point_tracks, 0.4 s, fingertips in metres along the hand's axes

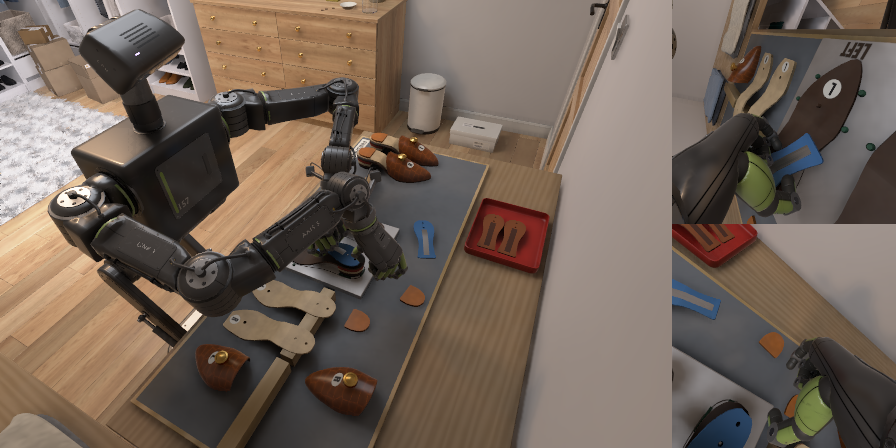R 88 99 874, -17 63 76, 87 46 -19, 37, tips 15 11 113, 15 83 114, 6 44 74, -10 40 66, -21 39 59. L -7 64 981, 36 78 51, 67 -60 44, 22, tips 16 -21 106, 17 -72 107, 6 -43 69, -10 -41 61, -21 -40 55. Base. Camera 775, -5 -72 -69
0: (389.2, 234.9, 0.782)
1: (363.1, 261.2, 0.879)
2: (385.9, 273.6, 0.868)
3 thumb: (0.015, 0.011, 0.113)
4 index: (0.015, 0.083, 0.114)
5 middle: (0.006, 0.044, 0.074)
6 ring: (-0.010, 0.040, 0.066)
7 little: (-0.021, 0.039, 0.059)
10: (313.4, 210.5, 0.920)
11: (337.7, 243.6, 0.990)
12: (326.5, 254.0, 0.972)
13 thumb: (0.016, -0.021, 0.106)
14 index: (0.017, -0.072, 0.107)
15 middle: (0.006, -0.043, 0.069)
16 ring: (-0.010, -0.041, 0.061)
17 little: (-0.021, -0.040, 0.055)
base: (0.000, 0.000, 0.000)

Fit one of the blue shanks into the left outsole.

0: (389.2, 234.9, 0.782)
1: (363.1, 261.3, 0.879)
2: (385.9, 273.6, 0.868)
3 thumb: (0.015, 0.012, 0.113)
10: (311.0, 212.5, 0.915)
11: (332.7, 247.7, 0.983)
12: (326.7, 254.7, 0.968)
13 thumb: (0.016, -0.024, 0.105)
14 index: (0.018, -0.067, 0.106)
